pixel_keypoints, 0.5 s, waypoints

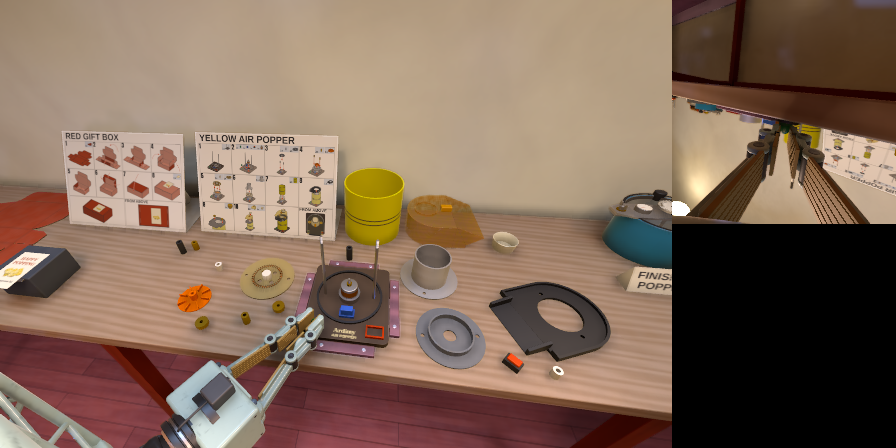R -51 192 578, 63 -46 63, -78 -37 50, 14. Base. Camera 545, -3 -78 -62

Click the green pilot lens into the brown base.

R425724513477657517469648505
